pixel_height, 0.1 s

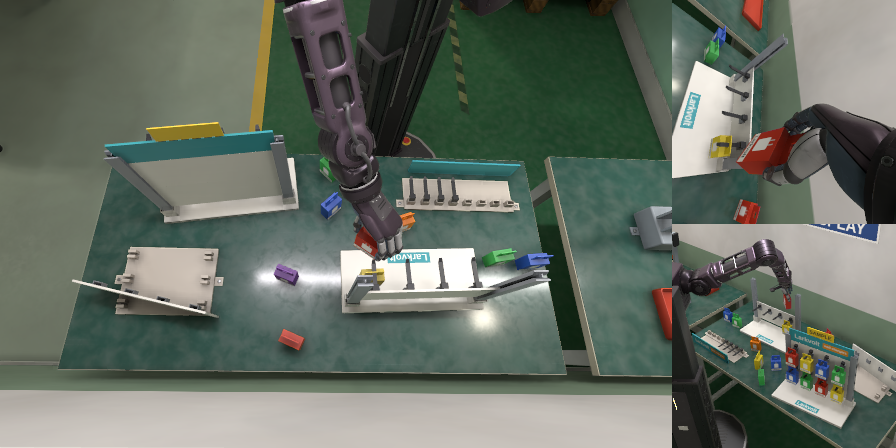R 90 585 189, -15 96 -22, 82 0 -57, 49, tips 13 9 105, 18 71 105, 3 71 105, -10 66 103, -23 67 91. Base. Camera 920, 4 94 34, 100 -4 0

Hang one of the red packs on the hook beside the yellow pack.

R373237325500496500485t501507500i500496500m500497500r500500500l500500500 B500500500
